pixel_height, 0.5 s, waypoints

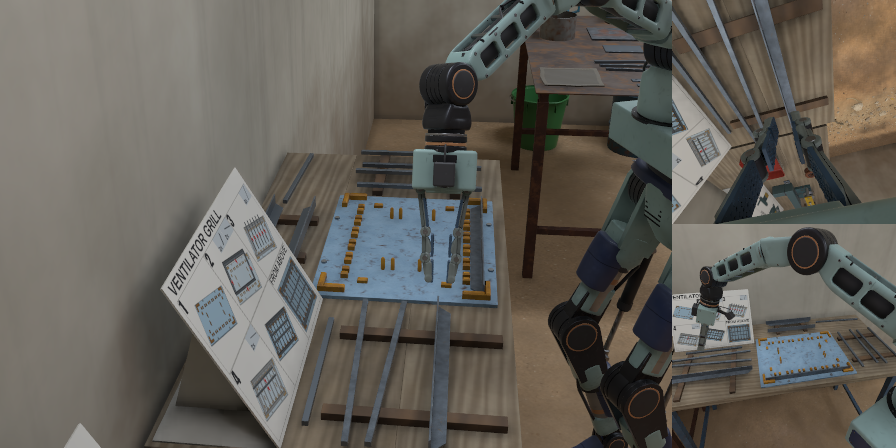R 150 672 1191, -5 93 -36, 99 0 -14, 20. Base. Camera 860, -1 45 90, 100 2 0

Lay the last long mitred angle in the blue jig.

R437271192499500500500
